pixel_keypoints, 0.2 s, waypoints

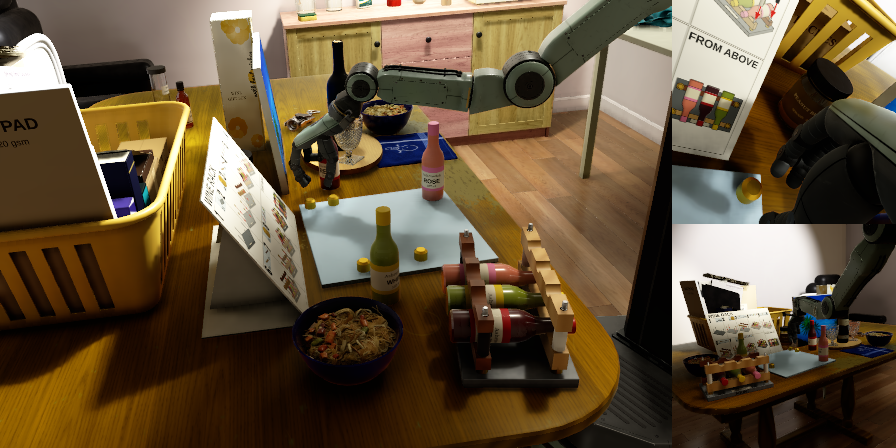R -47 -107 1449, 7 88 47, -95 -9 31, 36, tips 19 28 149, 31 83 150, 8 84 150, -13 49 80. Base. Camera 666, -6 -88 -47

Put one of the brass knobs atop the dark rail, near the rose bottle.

R472366510487439510466436510t500500500r500500500 B500500500
